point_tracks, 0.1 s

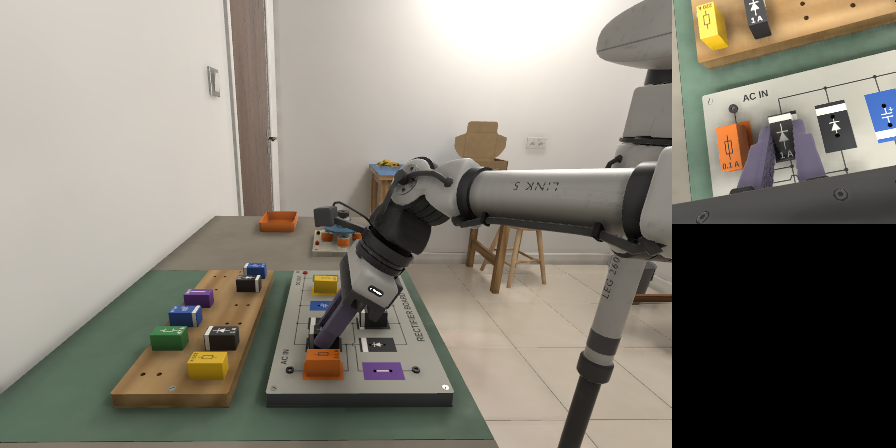R -14 144 447, -53 81 24, -2 -29 96, 19. Base. Camera 307, 1 -96 -29
0: (375.0, 260.2, 0.419)
1: (324.1, 340.3, 0.429)
2: (324.5, 322.9, 0.466)
base: (0.000, 0.000, 0.000)

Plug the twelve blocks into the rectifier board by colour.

0: (375.1, 260.2, 0.419)
1: (324.0, 344.8, 0.420)
2: (324.6, 319.3, 0.475)
